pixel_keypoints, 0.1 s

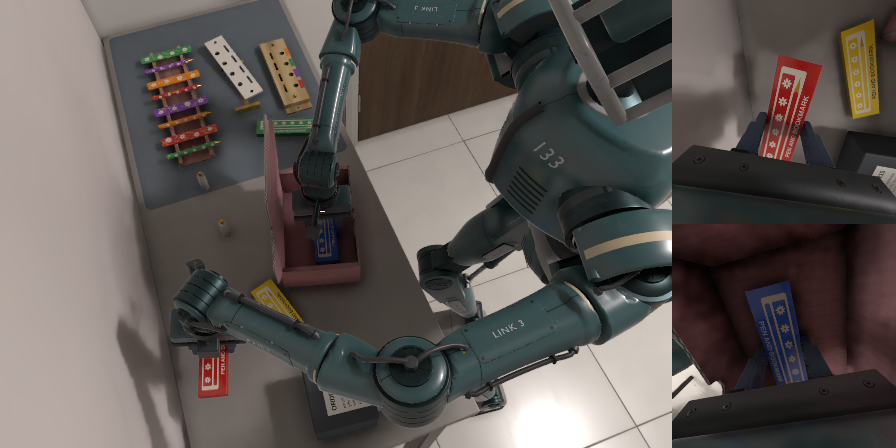R -24 7 1150, 4 49 87, -100 9 -1, 45. L -206 205 933, -12 50 86, 99 -2 15, 47. Base. Camera 1023, -3 -50 -87

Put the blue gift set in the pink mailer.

R485460504506504504470508503 L372642500397679500359682501
